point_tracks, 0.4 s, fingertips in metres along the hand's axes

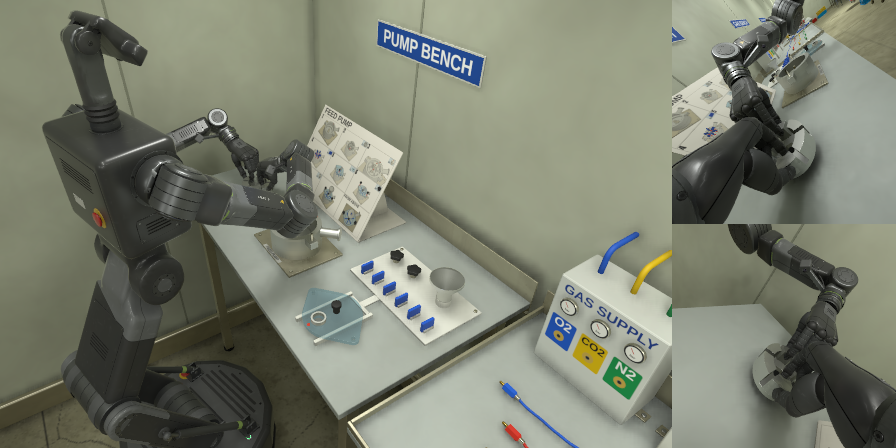R -235 -126 1620, -18 70 69, -75 -55 36, 4, tips 16 35 124, 15 63 125, 7 44 64, -10 41 57, -21 41 52. L -303 -159 1666, 18 88 45, -76 -17 63, 6, tips 15 -32 124, 16 -61 125, 6 -45 63, -10 -43 56, -22 -42 51. Base. Camera 910, 0 -81 -59
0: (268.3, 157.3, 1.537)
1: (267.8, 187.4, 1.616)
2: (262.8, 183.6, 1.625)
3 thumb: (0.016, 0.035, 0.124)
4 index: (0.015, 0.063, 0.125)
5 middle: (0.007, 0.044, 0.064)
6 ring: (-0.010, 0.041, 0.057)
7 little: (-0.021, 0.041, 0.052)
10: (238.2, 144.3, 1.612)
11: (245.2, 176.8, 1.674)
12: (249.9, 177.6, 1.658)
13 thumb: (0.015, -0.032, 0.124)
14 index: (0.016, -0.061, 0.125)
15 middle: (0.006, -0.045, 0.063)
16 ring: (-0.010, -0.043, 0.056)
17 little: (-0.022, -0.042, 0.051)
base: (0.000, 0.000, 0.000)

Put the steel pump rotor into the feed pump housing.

0: (273.3, 150.8, 1.457)
1: (271.9, 182.1, 1.538)
2: (267.8, 178.7, 1.545)
3 thumb: (0.021, 0.075, 0.101)
4 index: (0.024, 0.021, 0.100)
6 ring: (-0.010, 0.042, 0.056)
7 little: (-0.021, 0.040, 0.052)
10: (243.2, 136.6, 1.537)
11: (251.0, 171.1, 1.597)
12: (254.7, 171.8, 1.583)
13 thumb: (0.021, -0.075, 0.101)
14 index: (0.026, -0.016, 0.096)
16 ring: (-0.010, -0.044, 0.056)
17 little: (-0.021, -0.041, 0.051)
